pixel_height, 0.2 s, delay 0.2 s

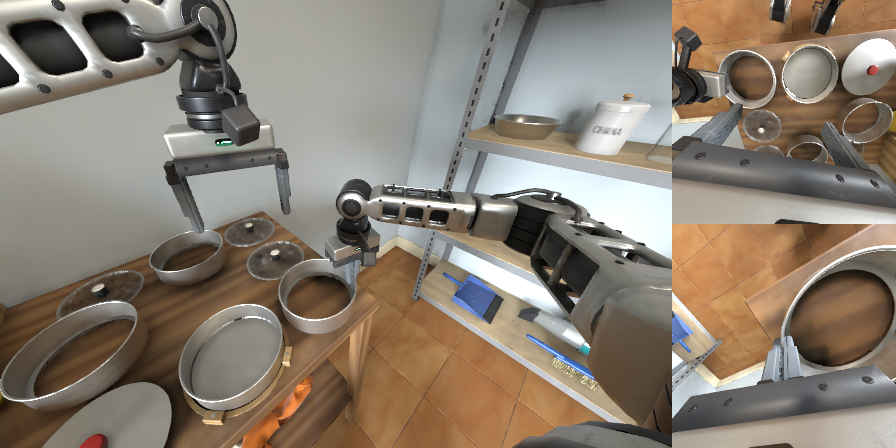R 36 407 377, 0 100 1, -88 0 -47, 2. L -134 173 283, 0 100 0, -91 0 -41, 110. Base. Camera 453, 0 56 83, 100 0 0

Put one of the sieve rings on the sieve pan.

R351272057500500500498 L243212280 B500500500
